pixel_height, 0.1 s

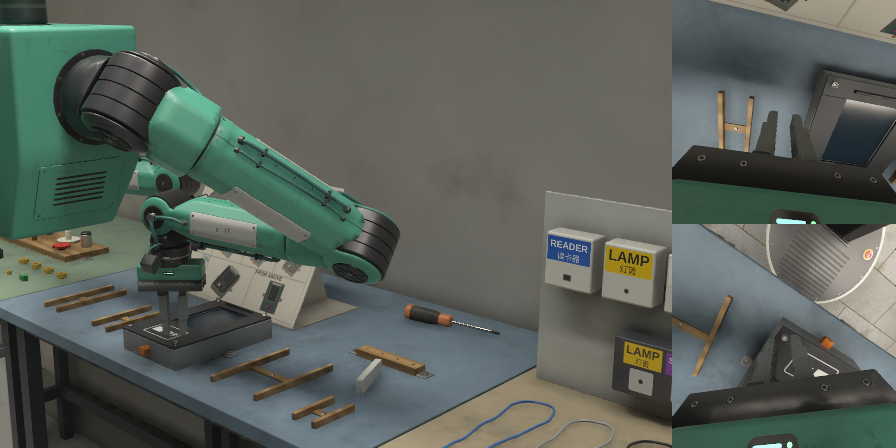R -285 561 1551, 1 100 0, -100 1 2, 18. L -315 554 1803, -1 100 0, 73 0 -69, 17. Base. Camera 638, 0 23 97, 100 0 0

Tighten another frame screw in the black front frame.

R174326078500500500500 L195280086501445499500 B500500500
